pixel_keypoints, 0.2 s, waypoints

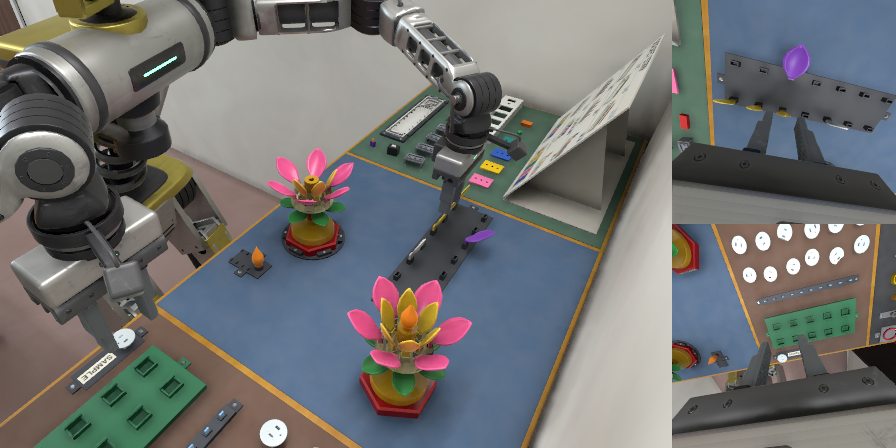R -213 100 482, -1 75 66, -57 54 -62, 38. L 208 -42 866, -3 74 67, -57 53 -62, 32. Base. Camera 633, 1 -75 -66

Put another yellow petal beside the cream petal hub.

L624389508
